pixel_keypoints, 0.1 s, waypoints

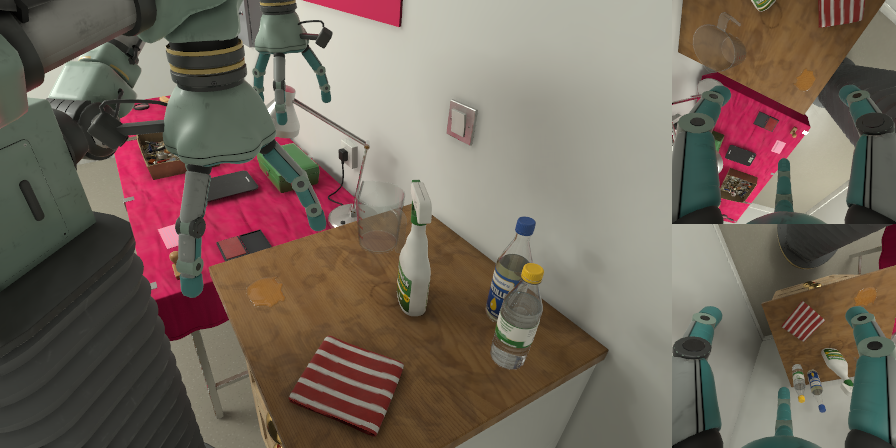R -100 6 440, 2 83 56, 30 -54 79, 142, tips 0 -82 147, 71 41 147, -71 41 147. L -86 -224 796, 5 83 55, -7 55 -83, 132, tips 0 75 148, 64 -37 149, -64 -37 149. Camera 675, -2 -83 -56

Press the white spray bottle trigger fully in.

R380335501356583501434449501 L444214527455335528452300520t500500498i502499497m498499497
